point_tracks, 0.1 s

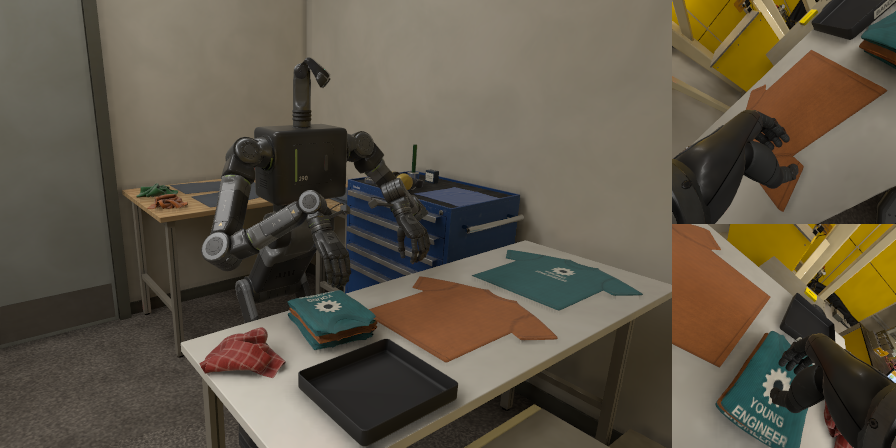R 2 154 1409, -1 96 29, 55 25 -79, 36, tips 15 22 124, 21 72 125, 4 73 125, -12 73 122, -28 75 109. L 234 106 1618, -1 96 29, -55 -25 80, 36, tips 15 -21 125, 21 -72 125, 4 -72 125, -12 -73 122, -28 -75 109. Base. Camera 1482, 2 -96 -29
0: (336.3, 237.3, 1.374)
1: (330.2, 274.5, 1.432)
2: (341.3, 281.3, 1.387)
3: (0.015, 0.022, 0.124)
4: (0.021, 0.072, 0.125)
5: (0.004, 0.073, 0.125)
6: (-0.012, 0.073, 0.122)
7: (-0.028, 0.075, 0.109)
10: (409.6, 220.1, 1.583)
11: (401.8, 253.2, 1.640)
12: (413.5, 258.5, 1.595)
13: (0.015, -0.021, 0.125)
14: (0.021, -0.072, 0.125)
15: (0.004, -0.072, 0.125)
16: (-0.012, -0.073, 0.122)
17: (-0.028, -0.075, 0.109)
base: (0.000, 0.000, 0.000)

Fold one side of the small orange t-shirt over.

0: (336.3, 237.1, 1.374)
1: (330.2, 274.4, 1.432)
2: (341.3, 281.1, 1.387)
4: (0.021, 0.073, 0.125)
10: (409.5, 220.0, 1.583)
11: (401.8, 253.2, 1.640)
12: (413.4, 258.4, 1.596)
14: (0.021, -0.073, 0.126)
16: (-0.012, -0.074, 0.122)
base: (0.001, 0.005, 0.002)
